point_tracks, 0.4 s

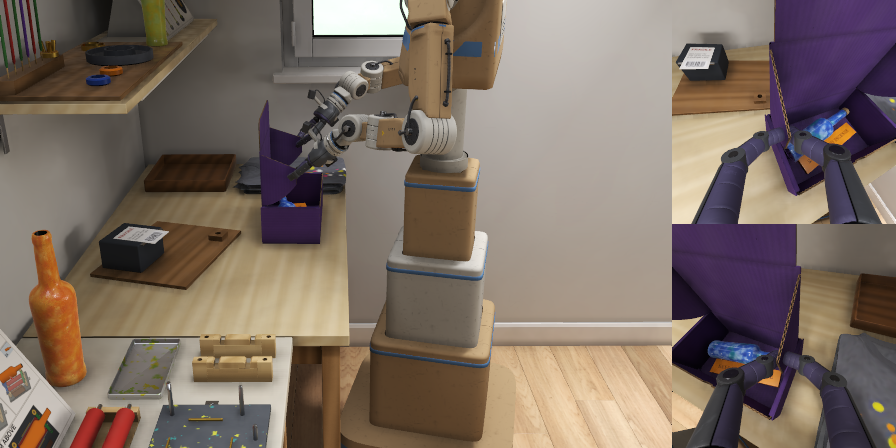R -109 -239 2143, -68 73 -6, -36 -26 90, 0, tips 0 -8 146, 0 5 144. L -111 -127 1886, -68 43 59, 38 -48 79, 0, tips 0 8 146, 0 -5 144. Base. Camera 833, -1 -92 -40
0: (326.0, 112.2, 2.151)
1: (299.0, 142.1, 2.134)
2: (296.9, 141.0, 2.152)
3: (0.000, -0.008, 0.146)
4: (0.000, 0.005, 0.144)
10: (323.3, 150.8, 1.815)
11: (293.7, 172.1, 1.894)
12: (290.4, 175.4, 1.878)
13: (0.000, 0.008, 0.146)
14: (0.000, -0.005, 0.144)
base: (0.000, 0.000, 0.000)

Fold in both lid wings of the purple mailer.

0: (336.6, 126.0, 2.150)
1: (306.9, 152.9, 2.128)
2: (304.9, 151.9, 2.147)
3: (0.000, 0.010, 0.135)
4: (0.000, -0.016, 0.133)
10: (335.8, 162.0, 1.846)
11: (303.1, 179.1, 1.921)
12: (300.2, 182.7, 1.905)
13: (0.000, -0.011, 0.135)
14: (0.000, 0.016, 0.133)
